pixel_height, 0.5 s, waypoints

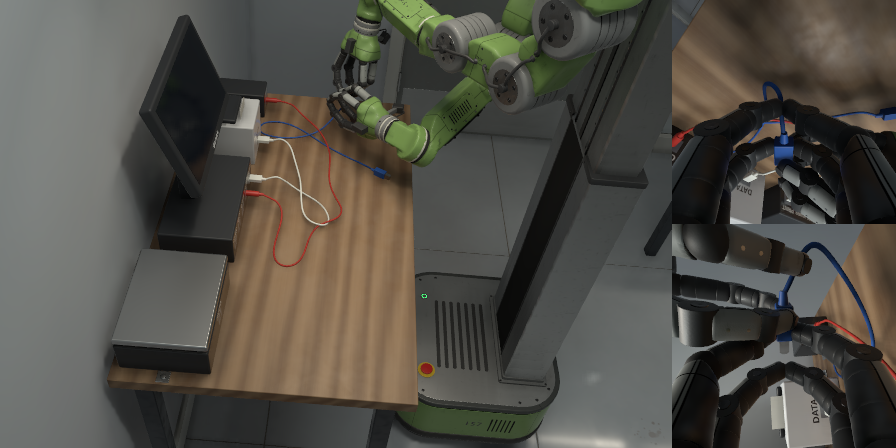R 58 970 1309, -68 10 73, 7 100 -7, 7, tips 19 -11 147, 18 12 147, -18 6 145, -18 -5 146. L 89 971 1352, -16 97 -17, 68 -1 -73, 0, tips 18 4 147, 18 -8 147, -18 -13 146, -18 14 146. Base. Camera 1086, 4 73 68, 100 -6 0

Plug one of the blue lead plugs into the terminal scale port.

R336099116500500500507t500496500i500503500m500503501r500497501 L350089116t500473483i500538474m500534480r500467481 B500500500
